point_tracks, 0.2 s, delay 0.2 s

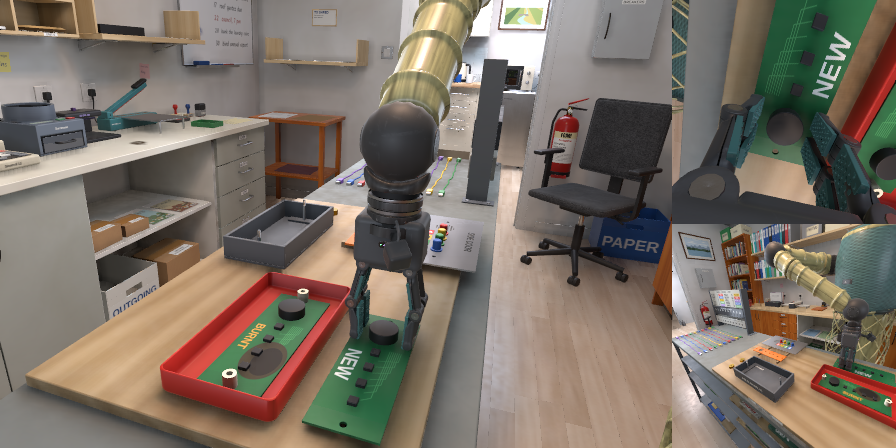R 63 126 591, -3 94 34, -94 -14 30, 53. Camera 367, 3 -94 -34
0: (391.2, 234.0, 0.550)
1: (412.8, 327.6, 0.580)
2: (356.8, 315.8, 0.602)

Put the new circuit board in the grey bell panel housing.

0: (391.2, 234.1, 0.551)
1: (402.5, 325.6, 0.584)
2: (366.4, 317.9, 0.599)
